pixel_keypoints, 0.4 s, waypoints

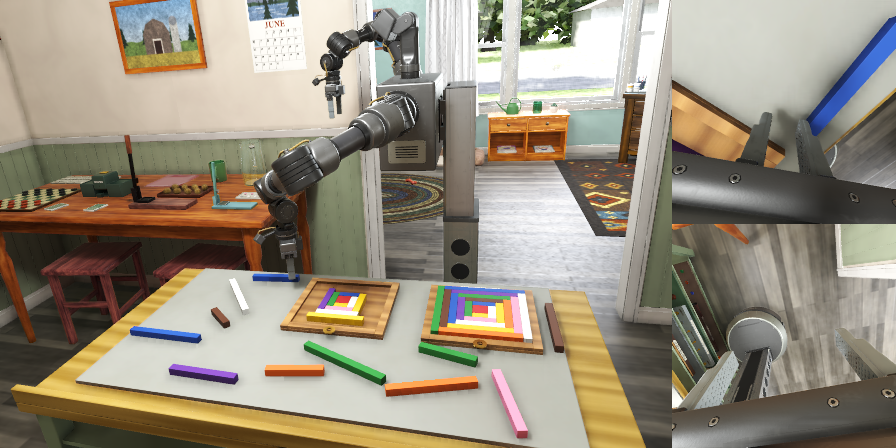R -1 -471 2033, 8 93 35, 26 -36 89, 110. L -138 151 1477, 9 93 35, -15 -34 93, 28. Base. Camera 711, -8 -93 -35

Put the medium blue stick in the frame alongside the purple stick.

R496290500 L433512538440558535435568537 B500500500
